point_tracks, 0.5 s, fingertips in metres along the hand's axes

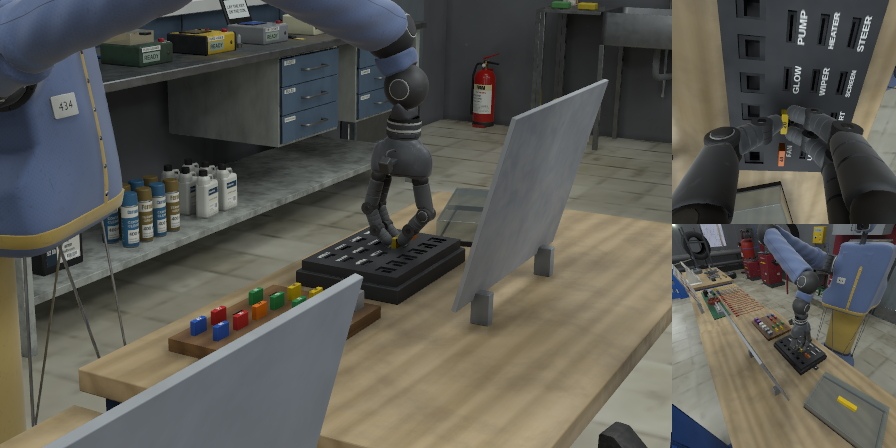R 109 18 1976, -4 95 29, -87 -18 46, 3, tips 0 -12 176, 15 13 177, -15 12 177. Base. Camera 624, 1 -96 -27
0: (400.6, 167.4, 1.940)
1: (402.5, 234.5, 1.971)
2: (391.0, 232.2, 1.981)
3 thumb: (0.000, -0.012, 0.176)
4 index: (0.015, 0.013, 0.177)
5 middle: (-0.015, 0.012, 0.177)
base: (0.000, 0.000, 0.000)

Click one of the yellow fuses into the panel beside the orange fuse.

0: (400.0, 167.1, 1.941)
1: (403.5, 234.6, 1.969)
2: (389.0, 231.6, 1.982)
3 thumb: (0.000, -0.014, 0.175)
4 index: (0.015, 0.016, 0.178)
5 middle: (-0.015, 0.016, 0.177)
